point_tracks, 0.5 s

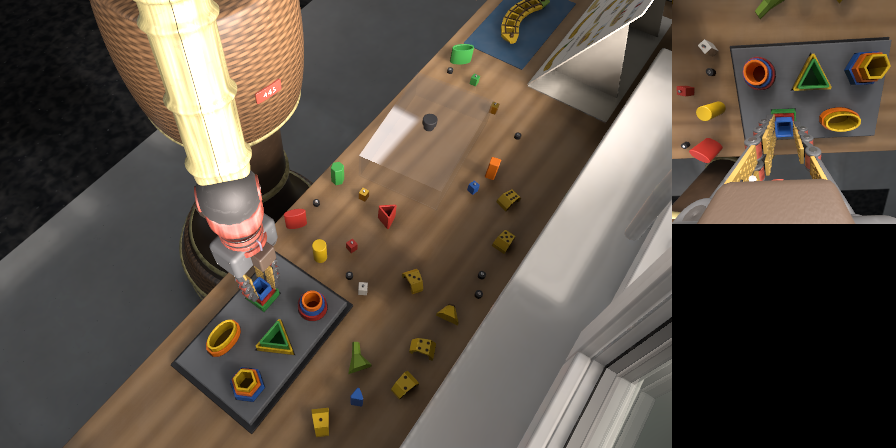R -133 103 935, 2 51 86, -61 69 -40, 27. Base. Camera 1684, -2 -52 -85
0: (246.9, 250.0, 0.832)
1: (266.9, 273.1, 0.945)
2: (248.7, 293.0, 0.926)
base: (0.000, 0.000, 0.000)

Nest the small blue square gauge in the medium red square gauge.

0: (247.4, 251.0, 0.837)
1: (269.4, 271.7, 0.951)
2: (247.0, 296.3, 0.928)
